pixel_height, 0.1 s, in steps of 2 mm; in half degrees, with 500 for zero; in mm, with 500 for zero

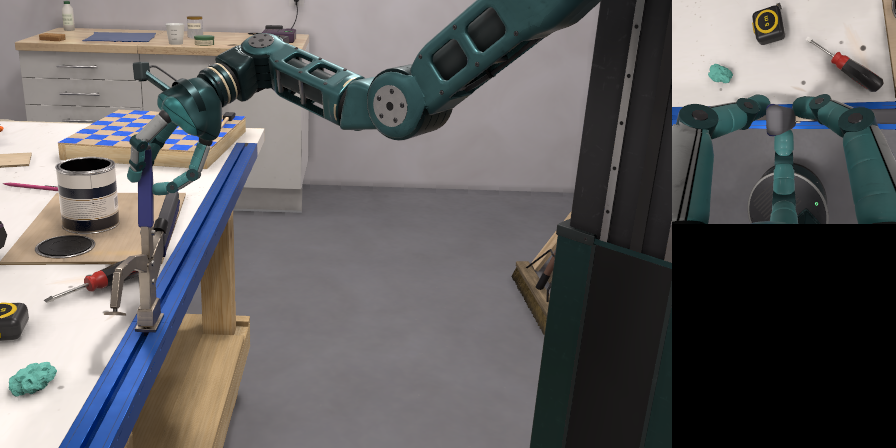R -265 347 1085, -57 81 -14, 45 45 77, 25, tips 0 -23 152, 15 9 153, -19 11 152. Camera 1440, 1 36 93, 100 -2 0

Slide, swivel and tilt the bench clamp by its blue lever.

R141182547500499500480t500514494i482490489m518490491
